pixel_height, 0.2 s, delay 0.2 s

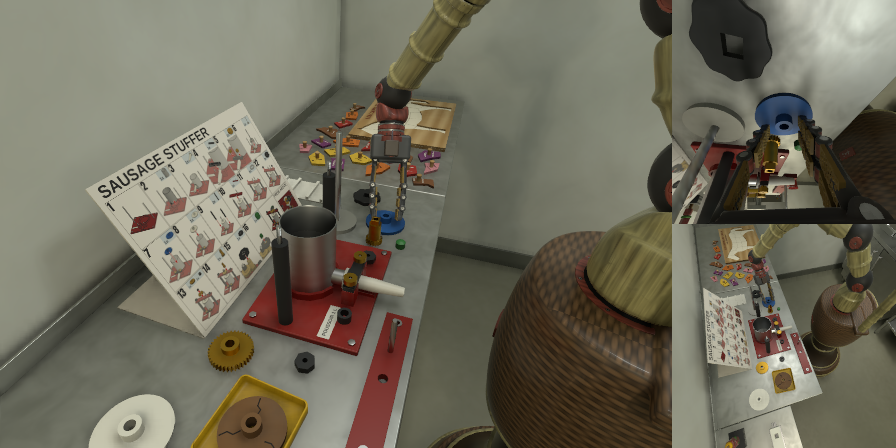R 132 523 792, -3 86 -51, 100 0 -6, 46. Camera 560, 1 58 81, 100 -2 0

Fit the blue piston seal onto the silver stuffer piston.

R385210037500500500470
